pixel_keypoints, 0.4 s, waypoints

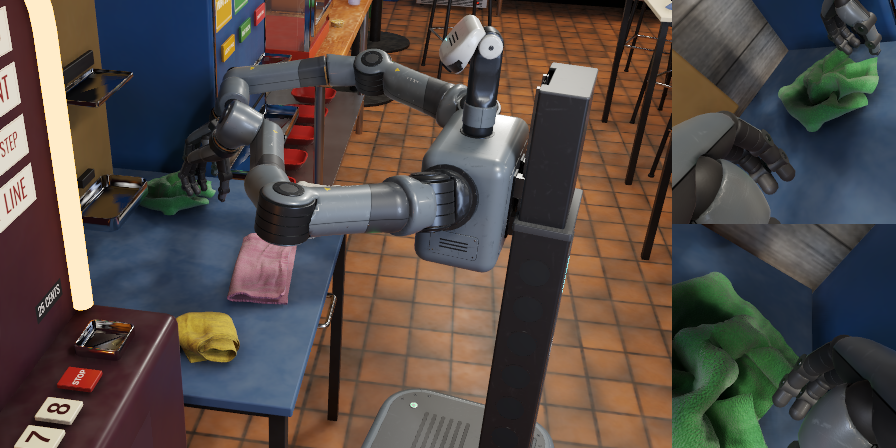R -336 -141 2071, 5 90 44, -89 -16 43, 42, tips 16 18 123, 26 76 124, 6 76 125, -15 76 121. L -274 -73 1778, -4 88 48, 80 31 -51, 46, tips 17 -16 123, 26 -78 125, 6 -78 125, -15 -79 121. Base. Camera 1705, 3 -88 -48

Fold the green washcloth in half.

R361352502379421497359417503t500500500i500500501m500500500r500500500 L373373500387456499363441501t500500500i500499500m500500500r500500500 B500500500
